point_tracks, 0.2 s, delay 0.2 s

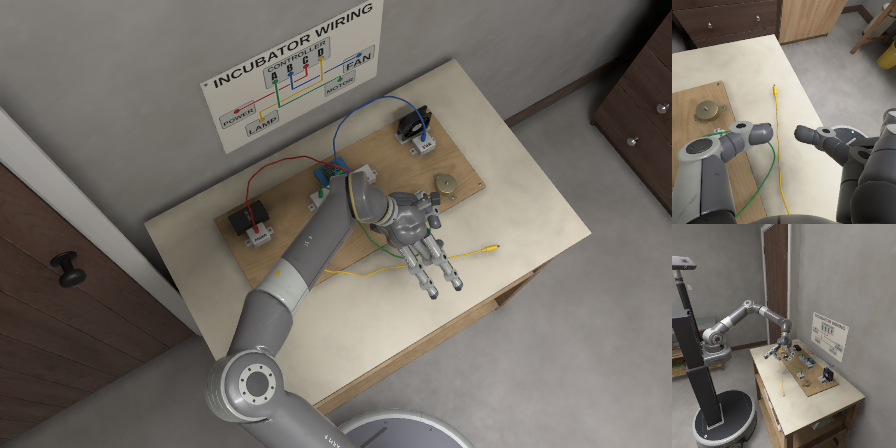R 220 24 1356, 69 26 67, 8 90 -43, 25, tips 0 -26 158, 30 125 157, 0 23 160, -30 124 157. Base. Camera 1453, 0 -35 -94
0: (403.4, 219.0, 1.275)
1: (436.5, 224.5, 1.365)
2: (439.7, 243.7, 1.346)
3: (0.000, -0.026, 0.158)
4: (0.030, 0.125, 0.157)
5: (0.000, 0.023, 0.160)
6: (-0.030, 0.124, 0.157)
base: (0.000, 0.000, 0.000)

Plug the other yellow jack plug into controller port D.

0: (449.1, 219.2, 1.300)
1: (475.5, 223.5, 1.396)
2: (481.0, 242.1, 1.375)
5: (0.000, 0.024, 0.160)
6: (-0.030, 0.125, 0.157)
